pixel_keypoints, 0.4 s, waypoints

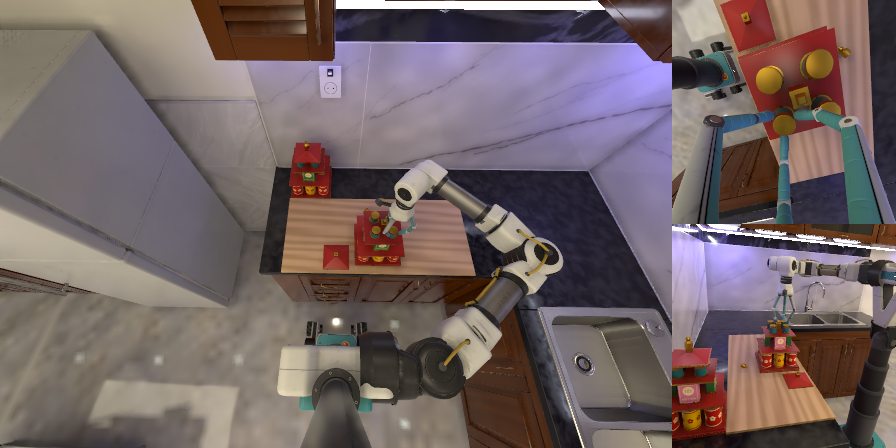R 224 25 995, 2 46 89, 74 -60 30, 37, tips 0 -24 199, 22 12 199, -22 13 199. Base. Camera 1135, 0 -46 -89

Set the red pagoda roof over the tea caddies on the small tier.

R559475449547508452560492457t500496500i502502500m498501500 B500500500
